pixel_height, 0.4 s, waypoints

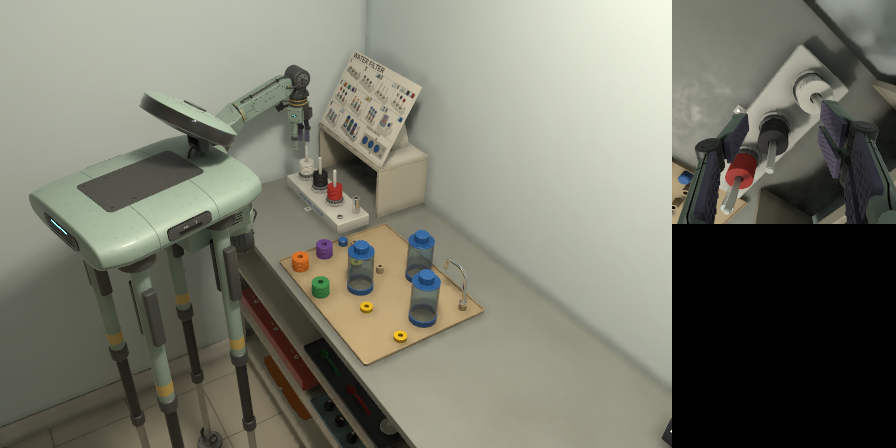R -132 1025 1996, 0 100 1, 34 -1 94, 67. Base. Camera 1243, 0 57 82, 100 0 0

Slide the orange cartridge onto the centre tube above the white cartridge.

R282172162499500500500 B500500500
